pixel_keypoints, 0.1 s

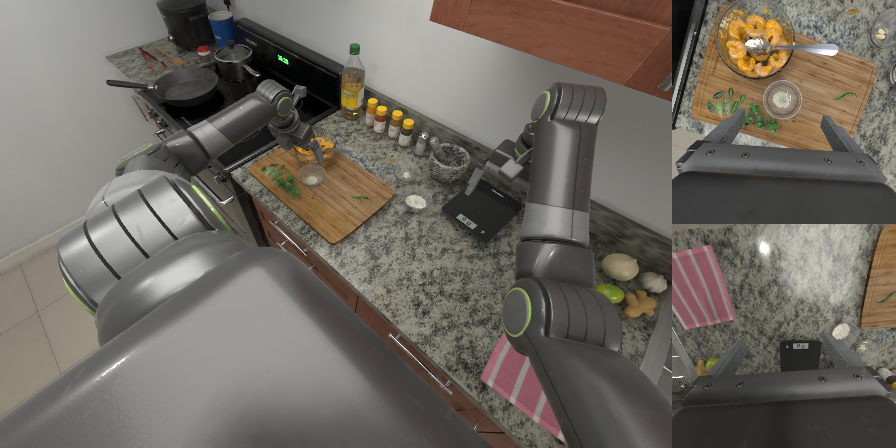R 326 -39 569, 0 58 81, -70 -58 42, 110. L -96 -208 819, 19 32 93, 85 41 -32, 110. Camera 1631, 0 -58 -81

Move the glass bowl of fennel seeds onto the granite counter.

R693401499691497500631444499 L456371543487417541452395536
